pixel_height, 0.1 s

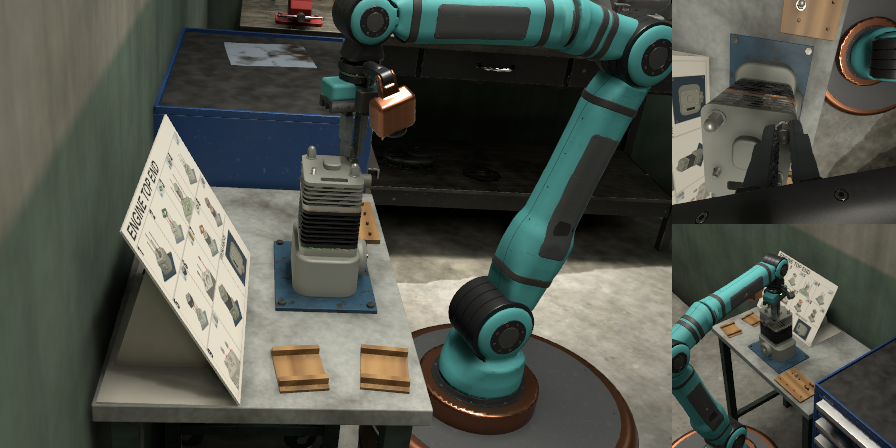R 69 493 1260, 1 100 0, 90 0 44, 12. Camera 728, 4 45 89, 100 -9 0

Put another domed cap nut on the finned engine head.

R350148234500566500488
